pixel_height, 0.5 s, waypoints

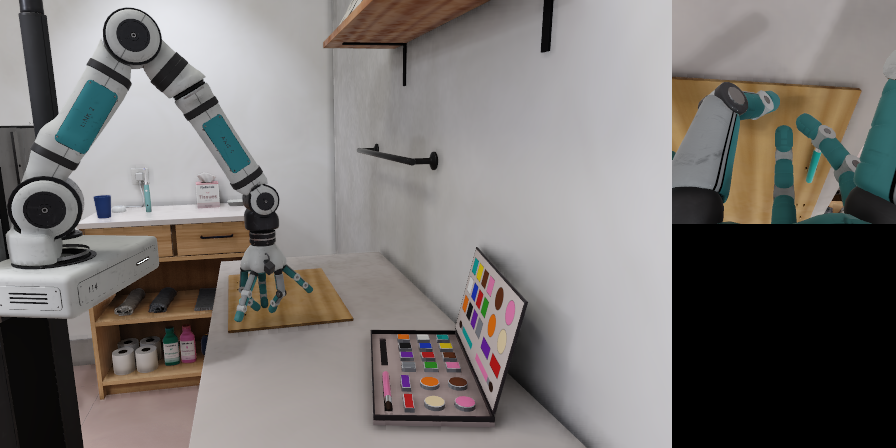R -172 416 1097, 0 100 0, -79 0 62, 24, tips 0 -20 147, 113 -37 129, 12 16 146, -11 16 147, -113 -37 129. Base. Camera 474, 0 20 98, 100 2 0

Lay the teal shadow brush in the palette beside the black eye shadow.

R244294057500430500501t500500501i500501500m500500500r500500500l500500500 B500500500
